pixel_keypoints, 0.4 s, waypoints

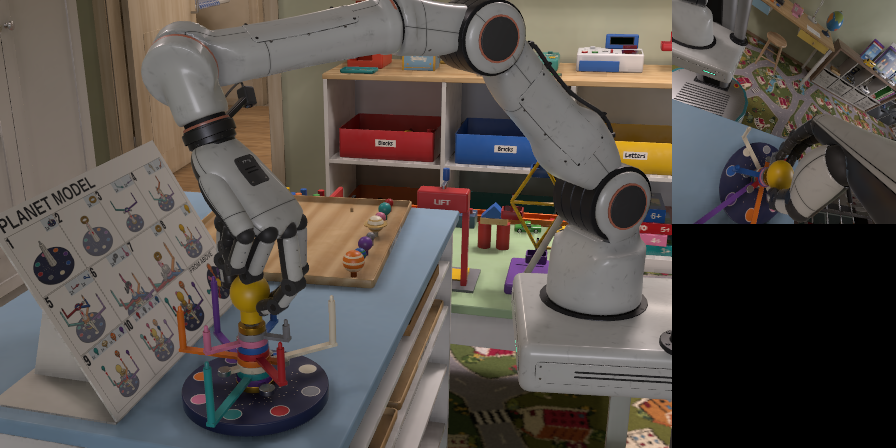R -107 81 1070, -18 88 44, 81 38 -44, 45, tips 22 31 177, 34 96 178, 9 98 178, -14 61 79, -31 60 72. Base. Camera 590, -2 -94 -33

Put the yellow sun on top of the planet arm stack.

R415475490411577506419611495t501514497i499493498m500495498r500500500l501500500
